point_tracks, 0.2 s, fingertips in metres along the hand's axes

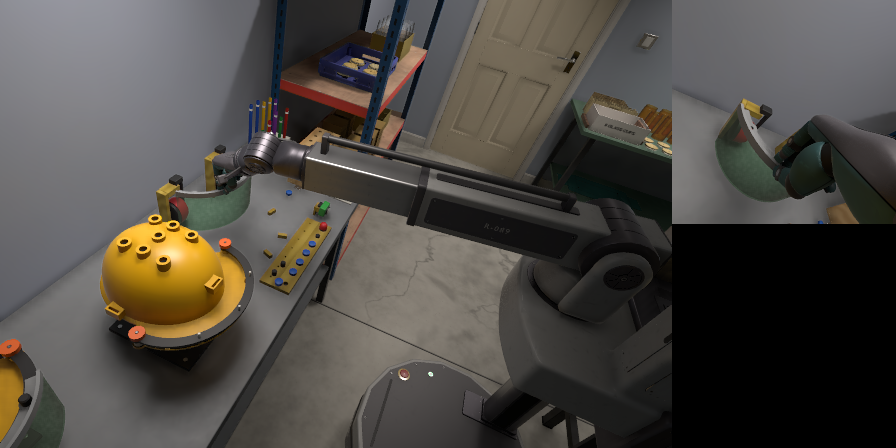R -285 -91 951, -26 63 73, -65 -68 35, 0, tips 15 41 121, 23 55 121, 6 54 122, -8 29 71, -16 29 62. Base. Camera 782, 18 -74 -65
0: (225.7, 151.3, 0.863)
1: (225.9, 190.0, 0.947)
2: (221.7, 185.0, 0.954)
3 thumb: (0.015, 0.041, 0.121)
4 index: (0.023, 0.055, 0.121)
5 middle: (0.006, 0.054, 0.122)
6 ring: (-0.008, 0.029, 0.071)
7 little: (-0.016, 0.029, 0.062)
base: (0.000, 0.000, 0.000)

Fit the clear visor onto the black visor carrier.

0: (226.0, 138.4, 0.833)
1: (226.5, 180.0, 0.917)
2: (222.0, 175.1, 0.924)
3 thumb: (0.023, 0.080, 0.092)
4 index: (0.018, 0.033, 0.111)
5 middle: (0.004, 0.033, 0.108)
6 ring: (-0.008, 0.029, 0.069)
7 little: (-0.016, 0.029, 0.064)
